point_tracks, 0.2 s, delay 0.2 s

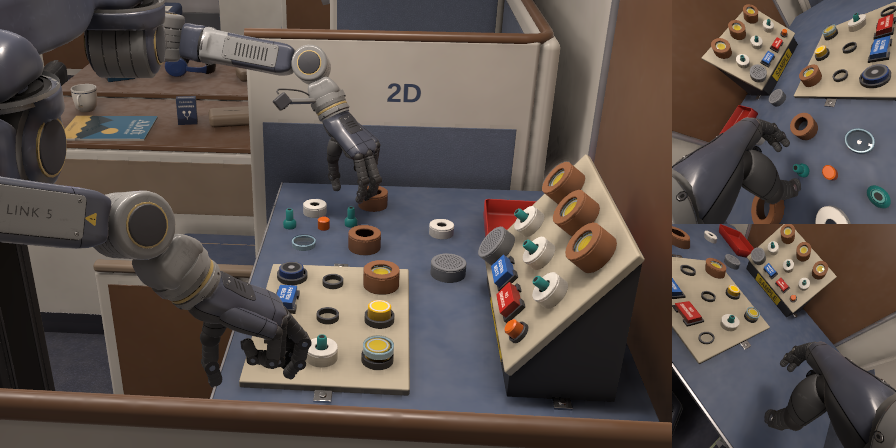R -95 165 924, 0 89 46, 96 -12 25, 68, tips 15 5 124, 24 88 126, 6 88 126, -10 40 66, -22 39 59. L 26 -63 1494, -1 89 46, -72 -32 61, 50, tips 15 -14 125, 24 -79 125, 6 -80 125, -10 -40 66, -22 -39 59. Base. Camera 699, 0 -89 -46
0: (246.3, 277.3, 0.869)
1: (212.5, 374.5, 0.913)
2: (288.8, 361.8, 0.935)
3: (0.015, 0.005, 0.124)
4: (0.024, 0.088, 0.126)
5: (0.006, 0.088, 0.126)
6: (-0.010, 0.040, 0.066)
7: (-0.022, 0.039, 0.059)
10: (349.9, 126.9, 1.440)
11: (335.2, 183.0, 1.516)
12: (363.0, 194.2, 1.473)
13: (0.015, -0.014, 0.125)
14: (0.024, -0.079, 0.125)
15: (0.006, -0.080, 0.125)
16: (-0.010, -0.040, 0.066)
17: (-0.022, -0.039, 0.059)
base: (0.000, 0.000, 0.000)

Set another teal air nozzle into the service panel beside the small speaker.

0: (246.1, 277.6, 0.869)
1: (212.2, 374.7, 0.913)
2: (288.7, 361.9, 0.935)
4: (0.023, 0.088, 0.125)
5: (0.006, 0.089, 0.126)
7: (-0.021, 0.039, 0.060)
10: (351.1, 129.4, 1.448)
11: (336.7, 184.9, 1.525)
12: (364.1, 196.3, 1.482)
13: (0.014, -0.014, 0.125)
17: (-0.021, -0.039, 0.059)
